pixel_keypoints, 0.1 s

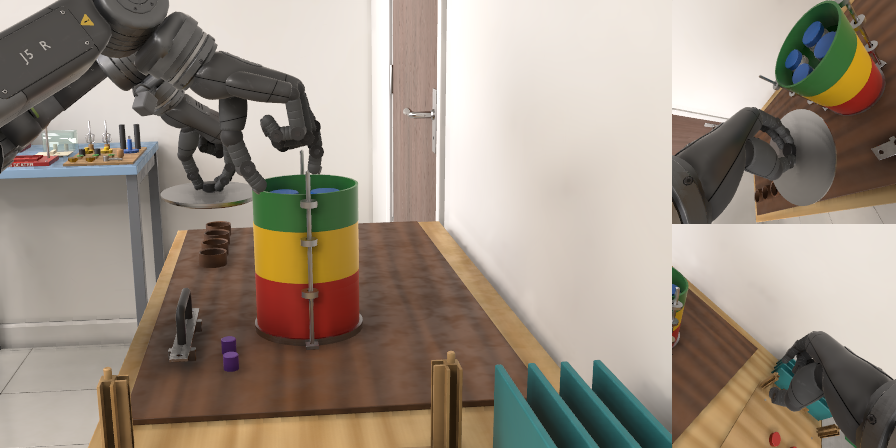R -52 -55 881, 27 92 29, 93 -33 19, 28, tips 15 17 124, 15 77 126, 7 44 74, -10 40 66, -22 39 59. L -193 -66 1322, -4 85 52, -98 7 -18, 14, tips 16 -31 124, 25 -60 125, 7 -60 125, -10 -42 56, -22 -42 51. Base. Camera 456, -2 -97 -24

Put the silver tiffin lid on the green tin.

R414248500425431499473407500t500500500m500500500r500500500l500500500 L353305456352418459366417456t502473490i497512495m499514493r500500500l500500500 B500500500
